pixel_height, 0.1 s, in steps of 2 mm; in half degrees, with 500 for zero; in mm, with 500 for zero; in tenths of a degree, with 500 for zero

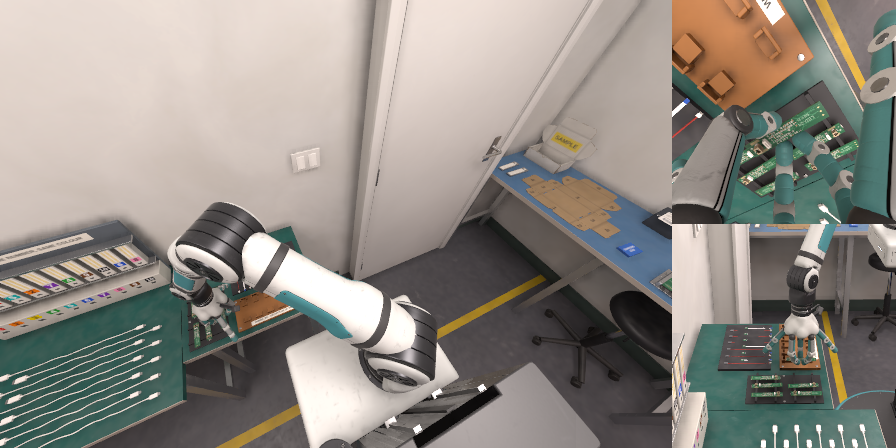R -410 865 285, -1 100 0, -92 -1 -40, 18, tips 0 -17 147, 105 -34 136, 10 14 147, -10 14 147, -105 -34 136. Base. Camera 1731, 0 77 63, 100 0 0

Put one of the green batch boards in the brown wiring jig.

R235307431500499500485t500505498i498501501m498496498r500497499l502501501 B500500500
